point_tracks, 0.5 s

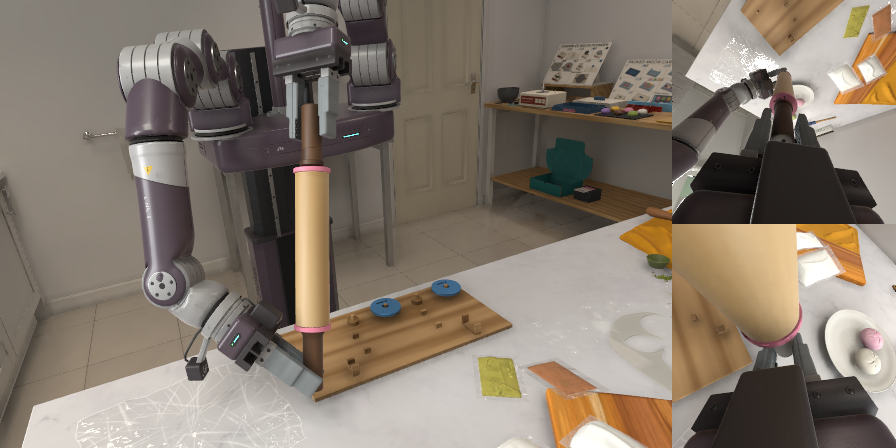R -34 205 595, 81 58 -3, -3 -1 -100, 26. L -31 -125 599, 0 100 -1, 88 -1 -47, 36. Base. Camera 1387, -9 -92 -37
0: (236.0, 324.5, 0.598)
1: (310.7, 372.3, 0.618)
2: (307.8, 383.9, 0.572)
10: (311.3, 39.1, 0.601)
11: (329.9, 126.5, 0.586)
12: (294.1, 131.0, 0.612)
base: (0.000, 0.000, 0.000)

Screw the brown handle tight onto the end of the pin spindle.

0: (235.5, 324.1, 0.598)
1: (309.8, 374.6, 0.605)
2: (308.5, 379.7, 0.585)
10: (311.0, 39.1, 0.600)
11: (317.9, 128.1, 0.594)
12: (305.0, 129.7, 0.603)
